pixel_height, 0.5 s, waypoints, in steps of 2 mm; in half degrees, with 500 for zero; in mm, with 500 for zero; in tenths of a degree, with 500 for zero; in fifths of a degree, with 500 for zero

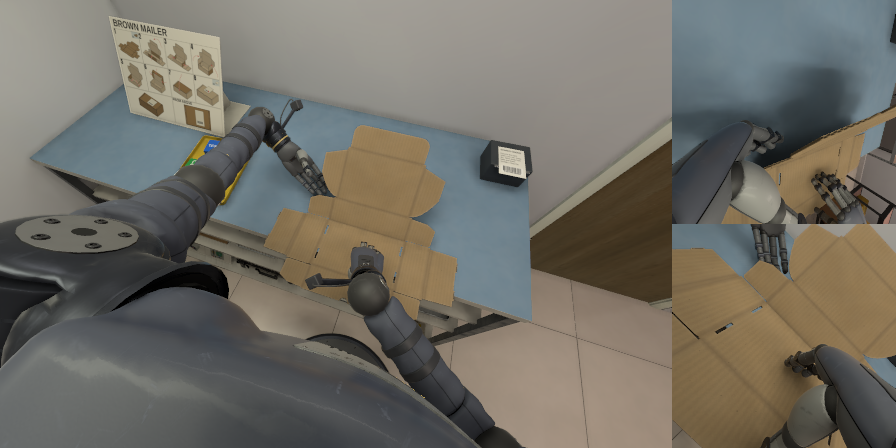R 54 649 229, 0 100 1, 12 -1 99, 96, tips 15 -12 123, 21 106 124, 4 107 125, -12 107 122, -28 104 102. L -50 573 472, 53 7 -84, -36 -88 -30, 96, tips 15 12 123, 21 -106 124, 4 -106 125, -13 -107 122, -28 -104 102. Base. Head 26 60. Camera 1465, 0 87 50, 100 0 0

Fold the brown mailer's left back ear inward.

R356273405497500500500t500500500i500500500m500496502r500500500 L313184442504522520500t500500500i500500500m500501500r500500500
